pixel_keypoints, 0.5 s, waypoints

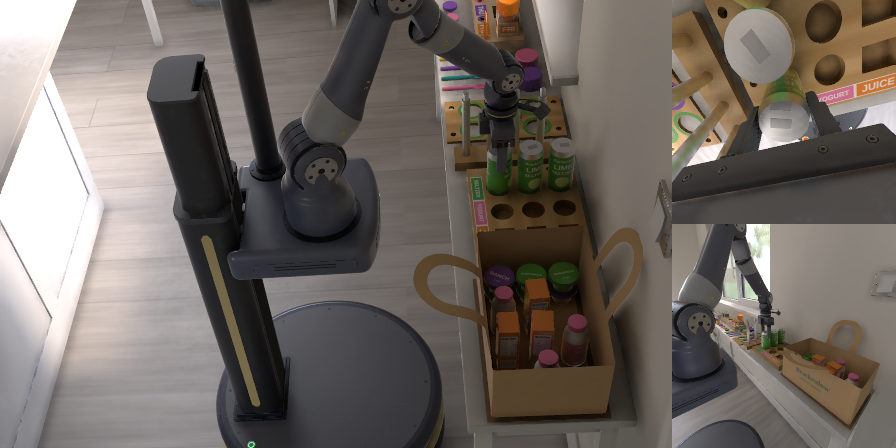R 351 -144 1974, 11 69 71, -2 72 -70, 53. Base. Camera 1468, -11 -69 -72

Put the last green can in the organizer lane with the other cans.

R663334500660379503663419498
